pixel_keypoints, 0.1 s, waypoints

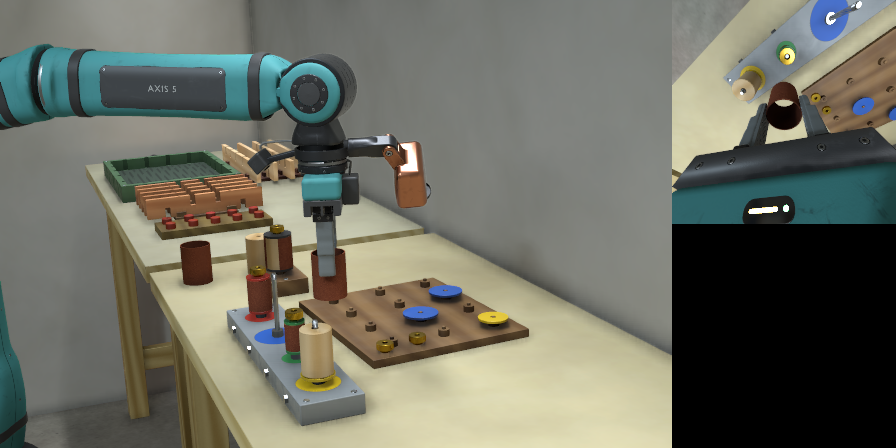R -10 48 1267, 5 97 24, 5 -24 97, 42. Camera 517, -5 -97 -24

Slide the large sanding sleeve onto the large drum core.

R471432448477584450477564449
